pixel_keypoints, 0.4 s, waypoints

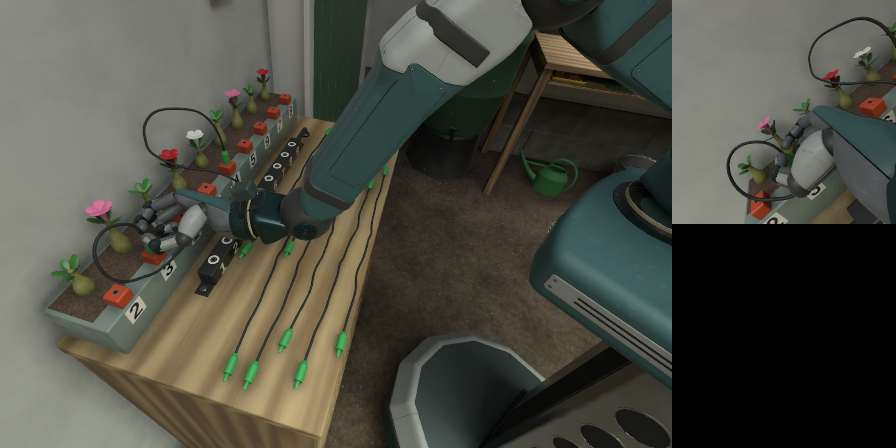R -274 21 466, -79 53 -30, -59 -57 57, 2, tips 18 34 106, 19 59 107, 6 44 71. Base. Camera 1335, 6 -69 -72

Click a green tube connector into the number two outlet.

R408433484335508487329491494t500497500i499503501m500500503 B500500500
